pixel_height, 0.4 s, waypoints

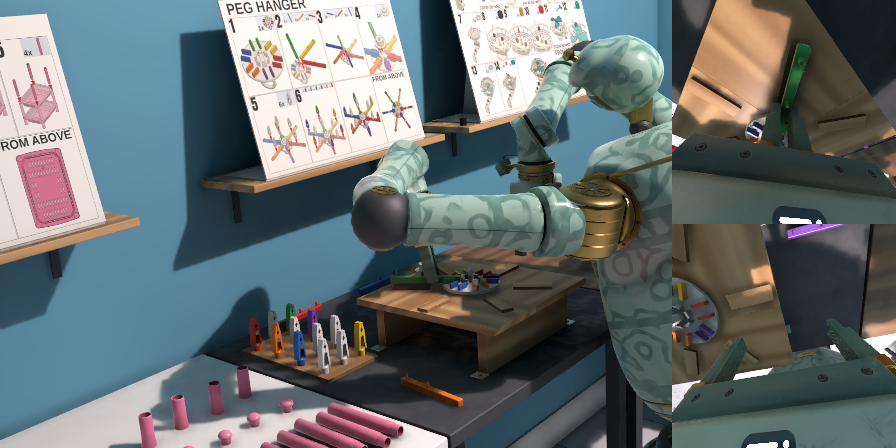R 340 461 1576, 0 100 0, 69 0 72, 110. L 134 491 1521, 19 98 -4, 24 0 97, 11. Base. Camera 610, -2 24 97, 100 9 0

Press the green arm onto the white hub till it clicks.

R537240149 L432277112500500500489 B500500500
